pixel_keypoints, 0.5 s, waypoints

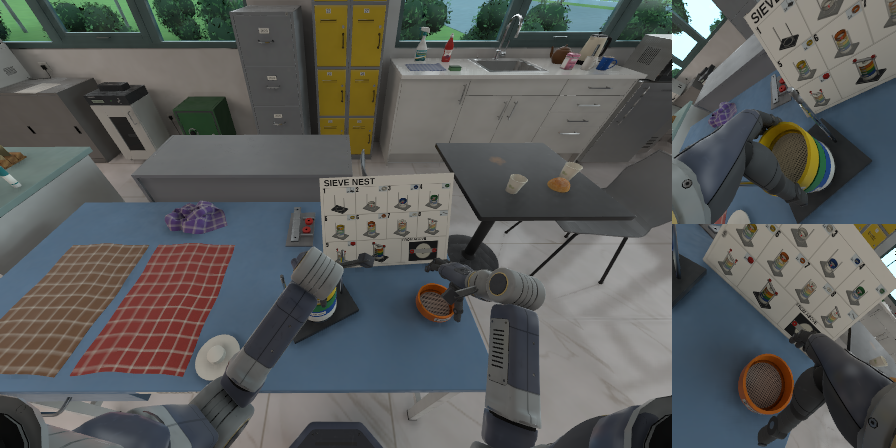R 290 190 674, 0 71 71, -21 -69 69, 96, tips 15 -28 114, 21 121 114, 4 122 115, -13 123 112, -29 119 91. L -47 148 635, 0 71 71, 27 68 -68, 96, tips 15 15 122, 21 -111 122, 4 -105 126, -13 -102 122, -28 -101 104. Base. Head 0 45. Camera 1494, 0 -71 -71

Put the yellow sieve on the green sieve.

R619564500t500501500i500500501m500500500r500500500l500500501 L478542508486613512478560503t500488503i499505502m500502500r501502500l500499500 E500500
